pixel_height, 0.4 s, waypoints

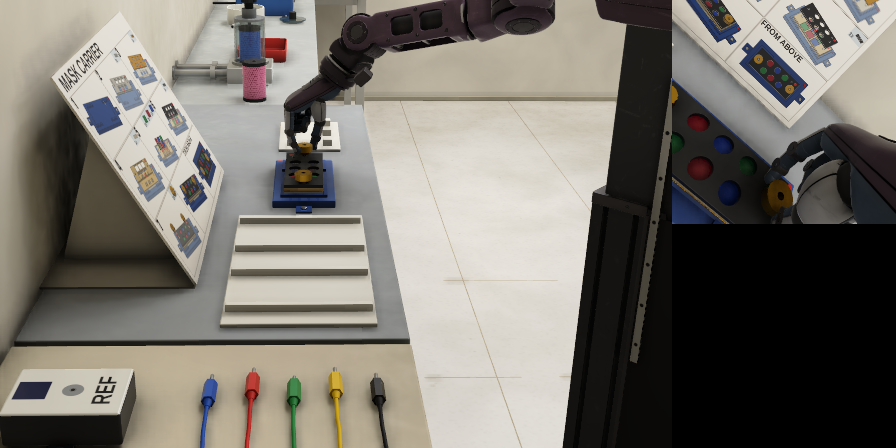R -46 474 1470, 0 100 0, -100 0 -3, 5, tips 2 27 105, 23 51 106, 6 37 59, -8 35 53, -18 34 47. Base. Camera 522, 0 38 92, 100 -1 0

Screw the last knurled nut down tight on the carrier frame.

R304144049500500500495t513507497i492494497m500500500r500500500l501500499
